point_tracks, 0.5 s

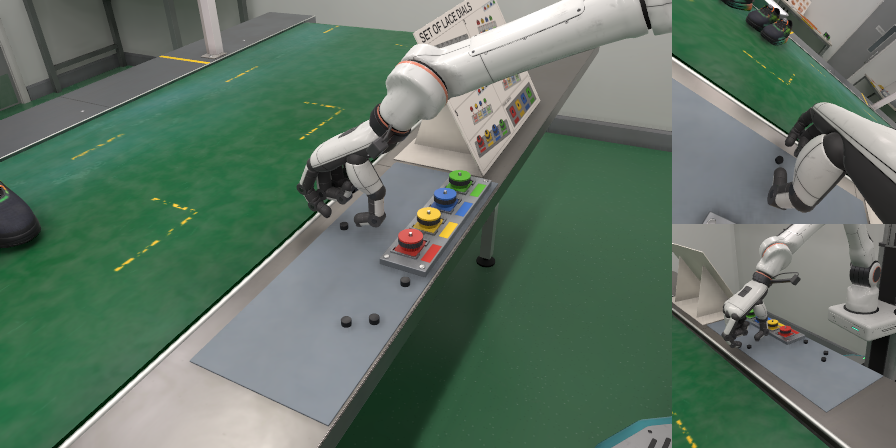R 13 -5 992, 6 84 55, -85 -24 46, 27, tips 23 32 154, 23 100 157, 9 61 105, -14 57 94, -31 56 84. Camera 551, -6 -84 -55
0: (338.5, 157.6, 0.927)
1: (354.5, 223.5, 0.982)
2: (331.0, 217.0, 1.003)
3: (0.023, 0.032, 0.154)
4: (0.023, 0.100, 0.157)
5: (0.009, 0.061, 0.105)
6: (-0.014, 0.057, 0.094)
7: (-0.031, 0.056, 0.084)

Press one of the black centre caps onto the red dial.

0: (338.6, 162.8, 0.933)
1: (351.7, 227.2, 0.990)
2: (333.8, 222.2, 1.007)
3: (0.024, 0.040, 0.155)
4: (0.024, 0.093, 0.157)
7: (-0.030, 0.056, 0.084)
